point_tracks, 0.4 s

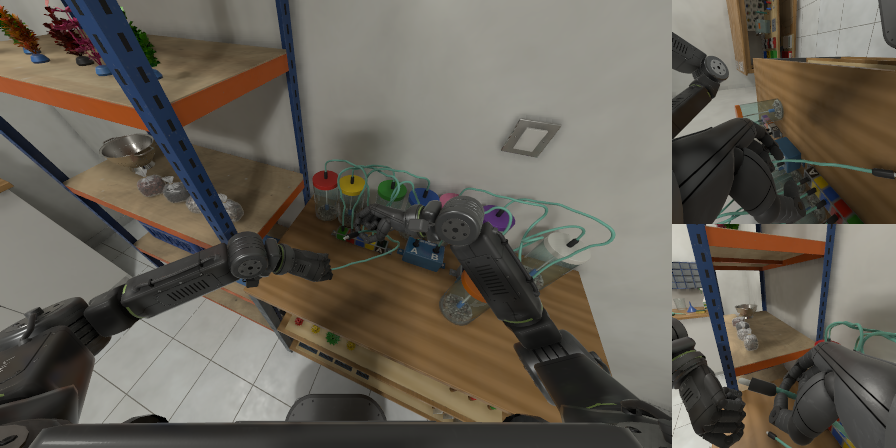R 49 24 497, -67 61 43, -38 -77 51, 0, tips 15 31 90, 16 45 92, 6 38 52, -9 36 47, -18 35 43. L -42 102 578, 28 -8 96, -86 -46 22, 16, tips 14 -19 91, 14 -59 92, 5 -36 62, -8 -34 55, -18 -33 50. Base. Head 0 49. Camera 672, 0 -66 -75
0: (399.6, 198.3, 0.446)
1: (358.9, 237.6, 0.492)
2: (355.0, 230.5, 0.502)
3: (0.015, 0.031, 0.090)
4: (0.016, 0.045, 0.092)
5: (0.006, 0.038, 0.052)
6: (-0.009, 0.036, 0.047)
7: (-0.018, 0.035, 0.043)
10: (298.5, 276.5, 0.463)
11: (313.1, 258.9, 0.582)
12: (324.8, 265.9, 0.574)
13: (0.014, -0.019, 0.091)
14: (0.014, -0.059, 0.092)
15: (0.005, -0.036, 0.062)
16: (-0.008, -0.034, 0.055)
17: (-0.018, -0.033, 0.050)
base: (0.000, 0.000, 0.000)
head: (-0.001, 0.849)

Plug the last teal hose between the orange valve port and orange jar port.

0: (415.4, 151.5, 0.391)
1: (366.5, 201.6, 0.413)
2: (360.3, 194.2, 0.422)
3: (0.020, 0.058, 0.067)
4: (0.023, 0.018, 0.064)
7: (-0.018, 0.034, 0.043)
10: (342.4, 285.7, 0.446)
11: (348.2, 265.6, 0.565)
12: (360.8, 272.9, 0.557)
14: (0.014, -0.060, 0.092)
16: (-0.008, -0.033, 0.056)
17: (-0.018, -0.033, 0.049)
head: (0.001, 0.848)
